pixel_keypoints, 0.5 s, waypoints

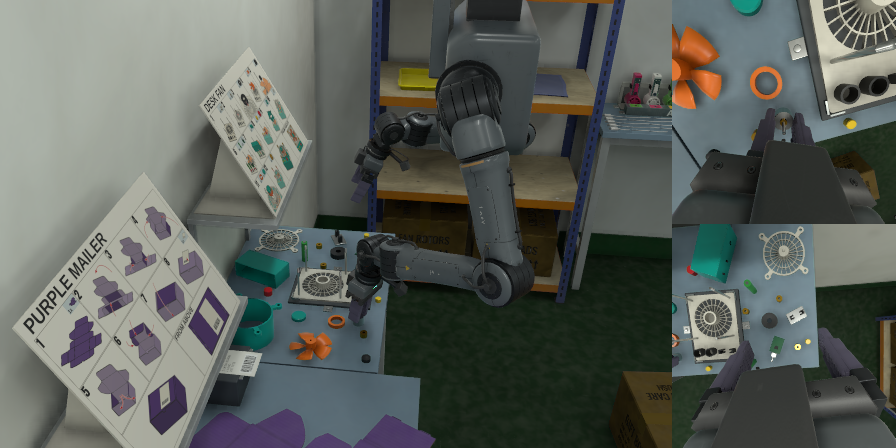R 60 -101 1991, -41 75 52, 4 -56 83, 94. L 56 226 1775, -17 78 60, 57 -42 70, 26. Base. Camera 1134, 0 -86 -51

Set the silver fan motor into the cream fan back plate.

L518561499514608497506619500 B500500500
